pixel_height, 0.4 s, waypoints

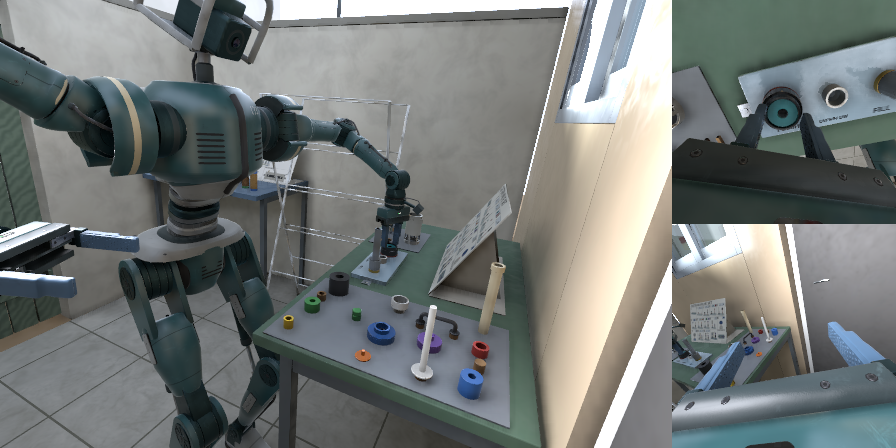R -273 194 379, 100 4 -1, -1 0 -100, 110. L 207 403 1063, 0 100 -2, -79 -1 -62, 45. Base. Camera 458, 2 31 95, 100 -7 0

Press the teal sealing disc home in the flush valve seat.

R100261264500500500500 L390241054500500500509 B500500500
